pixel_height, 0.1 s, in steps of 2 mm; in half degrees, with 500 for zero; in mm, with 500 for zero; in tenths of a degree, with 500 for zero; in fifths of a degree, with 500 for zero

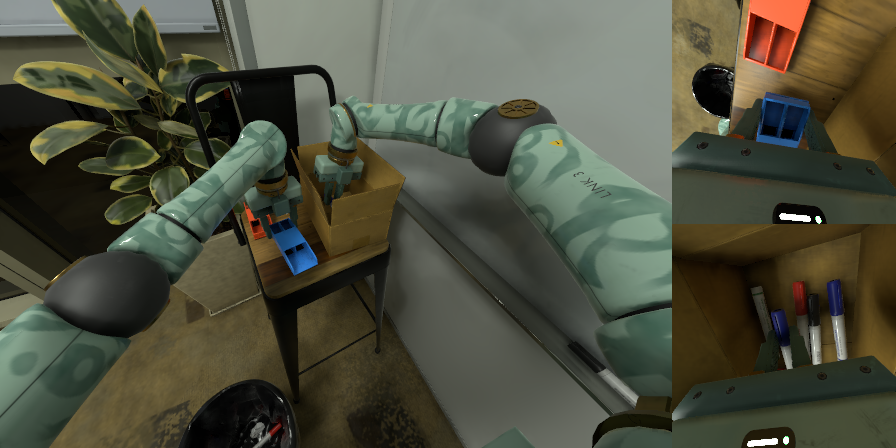R -11 368 493, -18 98 -2, 90 17 40, 17. L -133 381 394, -1 100 3, 85 0 53, 55. Base. Head -21 43. Camera 1205, 0 68 73, 100 0 0

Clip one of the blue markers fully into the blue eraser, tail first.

R334182443500500498491 L273224423500500500489 B500500500
